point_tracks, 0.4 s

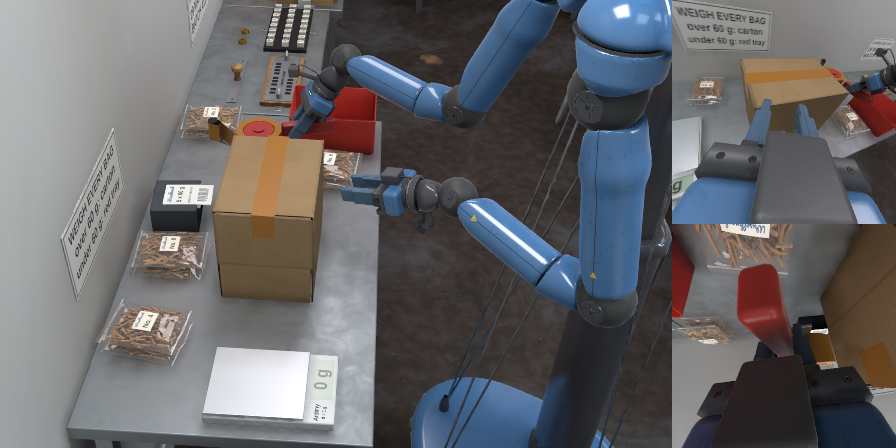R -103 -229 2049, -57 69 44, 19 64 -75, 26. L 34 -71 1644, -85 -10 52, 48 -56 67, 36. Base. Camera 2112, 2 -77 -64
0: (320.6, 92.8, 1.996)
1: (291.7, 124.7, 2.066)
2: (294.5, 135.0, 2.032)
10: (406.2, 191.9, 1.582)
11: (358.5, 179.4, 1.663)
12: (345.3, 194.5, 1.625)
base: (0.000, 0.000, 0.000)

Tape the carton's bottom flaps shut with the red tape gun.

0: (321.4, 92.1, 1.996)
1: (292.7, 126.8, 2.055)
2: (293.9, 131.2, 2.040)
10: (406.4, 192.0, 1.582)
11: (358.8, 179.4, 1.663)
12: (345.5, 194.5, 1.625)
base: (0.001, -0.001, -0.001)
